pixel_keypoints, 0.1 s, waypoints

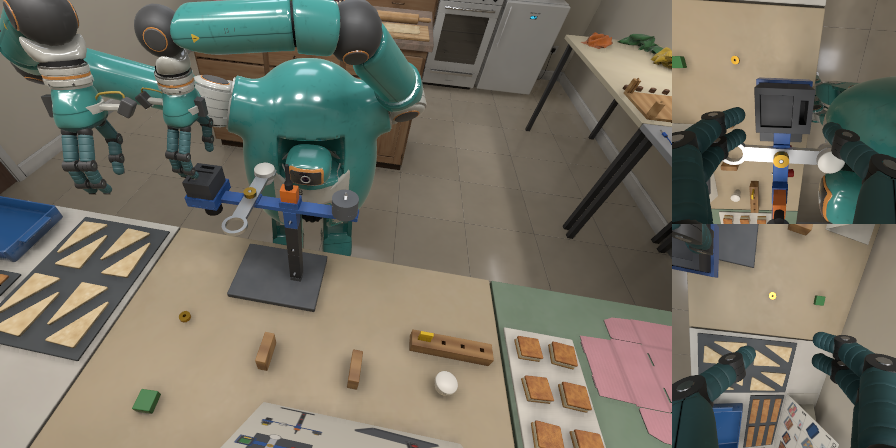R -392 -83 574, -2 82 57, 7 57 -82, 54, tips 0 -36 146, 12 35 146, -12 35 146. L -280 -135 683, -6 68 73, 18 -72 67, 74, tips 0 46 145, 12 -45 147, -12 -45 146. Base. Camera 805, 4 -68 -73

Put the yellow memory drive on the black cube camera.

R245320500284413497264440504t500500500i500501500m500500500 L347317500374379503352422496t500500500i500500500m500500500 B500503500
